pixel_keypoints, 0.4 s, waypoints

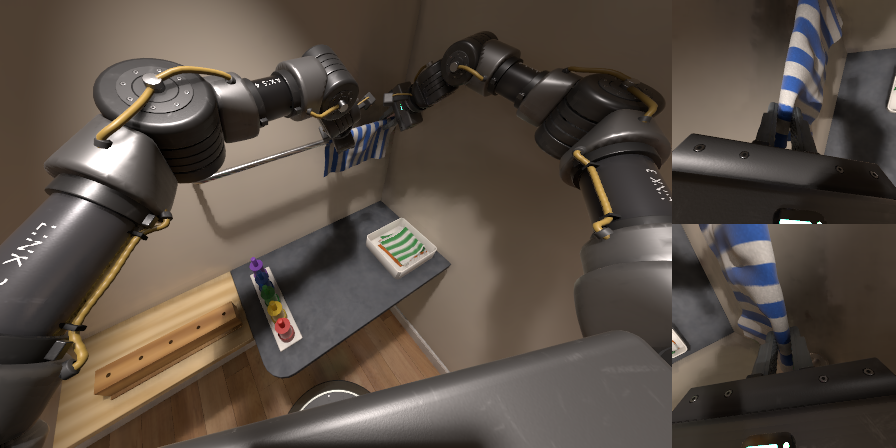R 156 -322 709, -38 1 93, -38 -91 -14, 18. L 8 -251 645, 3 -16 99, 38 92 14, 18. Base. Head -11 49. Camera 772, 0 -66 -75

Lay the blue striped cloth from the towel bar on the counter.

R576316488551352489548338491 L502349488504375489500360491 B500500500
